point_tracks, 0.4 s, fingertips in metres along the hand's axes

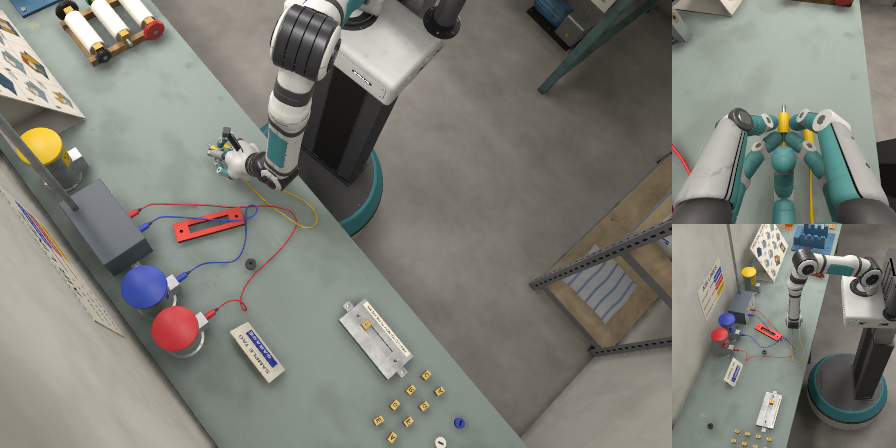R -303 -184 1380, -69 -25 68, 68 11 72, 20, tips 0 -25 147, 23 -8 146, 7 5 144, 12 -17 93, -8 -5 145. Base. Camera 1323, 16 -33 -93
0: (246.7, 161.3, 1.298)
1: (214.4, 152.0, 1.365)
2: (227.1, 155.1, 1.395)
3 thumb: (0.000, -0.025, 0.147)
4 index: (0.023, -0.008, 0.146)
5 middle: (0.007, 0.005, 0.144)
6 ring: (0.012, -0.017, 0.093)
7 little: (-0.008, -0.005, 0.145)
base: (0.000, 0.000, 0.000)

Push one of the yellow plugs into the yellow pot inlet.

0: (224.4, 137.6, 1.302)
1: (190.2, 134.8, 1.364)
2: (202.0, 136.4, 1.393)
5 middle: (-0.003, -0.003, 0.136)
7 little: (0.002, 0.001, 0.139)
